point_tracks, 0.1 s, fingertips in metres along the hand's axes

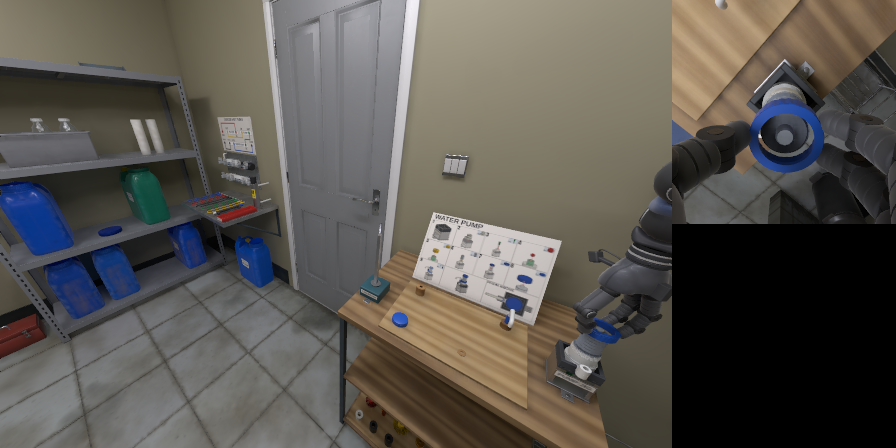R 613 234 517, 0 90 43, 100 -2 3, 50, tips 0 -37 176, 15 36 178, -15 36 178. Base. Camera 640, -1 -91 -42
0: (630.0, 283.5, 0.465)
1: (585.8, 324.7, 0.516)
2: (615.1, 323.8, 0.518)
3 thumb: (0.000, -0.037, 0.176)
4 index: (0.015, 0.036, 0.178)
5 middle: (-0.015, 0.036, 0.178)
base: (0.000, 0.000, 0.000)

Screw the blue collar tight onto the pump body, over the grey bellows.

0: (628.8, 285.9, 0.467)
1: (587.9, 326.6, 0.518)
2: (610.8, 325.8, 0.520)
3 thumb: (0.000, -0.021, 0.172)
4 index: (0.015, 0.024, 0.175)
5 middle: (-0.015, 0.025, 0.175)
